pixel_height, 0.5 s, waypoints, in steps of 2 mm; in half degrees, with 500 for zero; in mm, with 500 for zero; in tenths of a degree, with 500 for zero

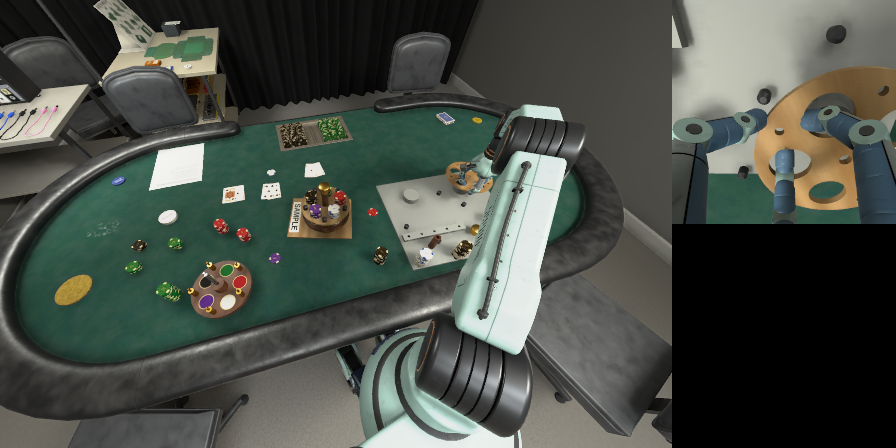R 515 630 600, 0 100 -1, 30 1 95, 32, tips 0 -24 145, 20 12 145, -20 13 145. Base. Camera 1477, 0 83 56, 100 0 0

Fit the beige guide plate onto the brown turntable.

R460185442500485500485t500529484i466479474m534478473 B500500500
